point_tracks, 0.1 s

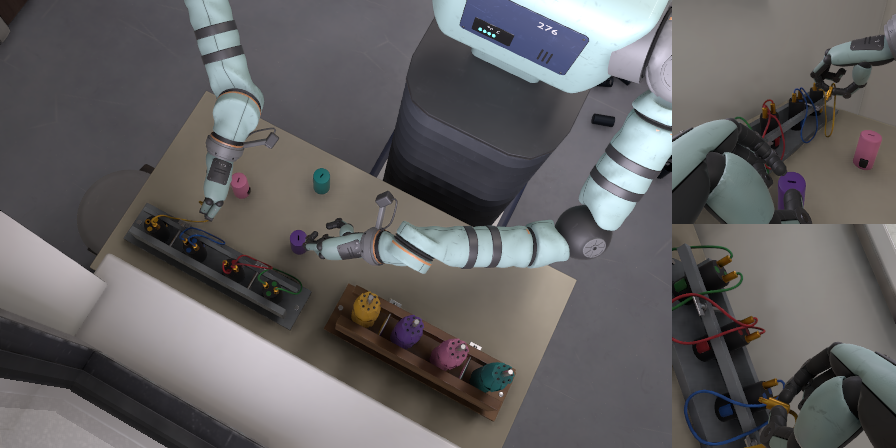R -229 -29 1254, -38 47 80, -12 83 -55, 0, tips 15 31 90, 15 48 91, 5 37 56. L -27 9 1252, -38 -38 84, 85 -50 16, 8, tips 15 -25 90, 15 -54 91, 5 -36 62. Base. Camera 1312, 2 -28 -96
0: (224.7, 171.8, 1.158)
1: (209.3, 202.7, 1.259)
2: (206.9, 211.7, 1.248)
3: (0.015, 0.031, 0.090)
4: (0.015, 0.048, 0.091)
5: (0.005, 0.037, 0.056)
10: (346.2, 256.0, 1.151)
11: (326.5, 224.2, 1.254)
12: (313.1, 232.0, 1.249)
13: (0.015, -0.025, 0.090)
14: (0.015, -0.054, 0.091)
15: (0.005, -0.036, 0.062)
base: (0.000, 0.000, 0.000)

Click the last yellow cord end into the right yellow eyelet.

0: (215.1, 174.1, 1.155)
1: (191.2, 203.0, 1.250)
2: (189.5, 212.5, 1.239)
3: (0.016, 0.033, 0.089)
4: (0.015, 0.047, 0.090)
10: (346.2, 256.0, 1.150)
11: (326.6, 224.2, 1.254)
12: (313.0, 232.0, 1.249)
14: (0.014, -0.054, 0.091)
15: (0.005, -0.037, 0.062)
